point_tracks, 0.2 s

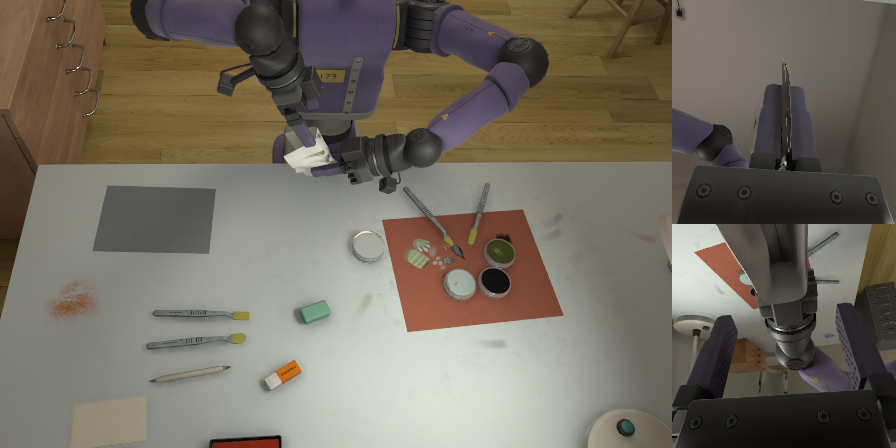R -41 -160 905, 34 53 78, 4 -84 55, 68. L -29 -95 998, -94 15 30, -4 83 -55, 3. Camera 958, 9 -55 -83
0: (276.5, 61.7, 0.811)
1: (306.7, 141.1, 0.881)
2: (310.5, 99.0, 0.929)
10: (386.1, 153.9, 0.962)
11: (317.6, 172.6, 0.992)
12: (318.4, 161.9, 1.005)

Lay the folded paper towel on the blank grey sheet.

0: (279.5, 71.6, 0.825)
1: (309.0, 149.0, 0.894)
2: (312.7, 107.0, 0.942)
10: (385.7, 153.8, 0.963)
11: (317.2, 173.1, 0.992)
12: (318.1, 161.3, 1.006)
